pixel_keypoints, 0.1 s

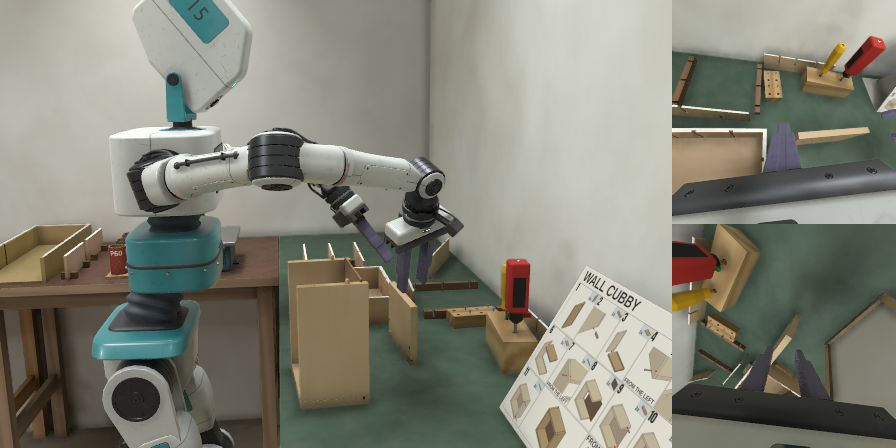R 157 118 1384, -1 78 63, -84 33 -43, 40. L 124 79 1619, 62 79 2, 15 -9 -98, 0. Base. Camera 577, -2 -98 -20

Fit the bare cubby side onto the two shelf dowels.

R581523509586579510561589516 L519489500 B500500500
